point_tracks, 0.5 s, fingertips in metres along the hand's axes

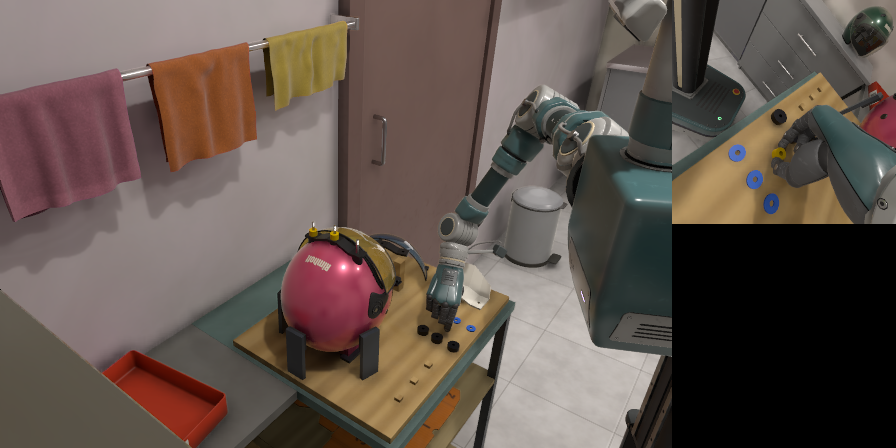R 265 234 1279, -1 87 49, -32 46 -82, 5, tips 16 32 123, 16 62 124, 7 44 71, -9 41 63, -21 39 57. Base. Camera 1639, 0 -87 -50
0: (453.2, 280.7, 1.220)
1: (448.2, 318.9, 1.289)
2: (446.5, 325.6, 1.268)
3 thumb: (0.016, 0.032, 0.123)
4 index: (0.016, 0.062, 0.124)
5 middle: (0.007, 0.044, 0.071)
6 ring: (-0.009, 0.041, 0.063)
7 little: (-0.021, 0.039, 0.057)
base: (0.000, 0.000, 0.000)

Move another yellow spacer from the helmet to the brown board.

0: (449.6, 245.2, 1.149)
1: (444.1, 286.4, 1.223)
2: (442.7, 295.4, 1.194)
3 thumb: (0.016, 0.026, 0.124)
4 index: (0.015, 0.068, 0.125)
5 middle: (0.007, 0.044, 0.074)
6 ring: (-0.010, 0.040, 0.066)
7 little: (-0.021, 0.039, 0.059)
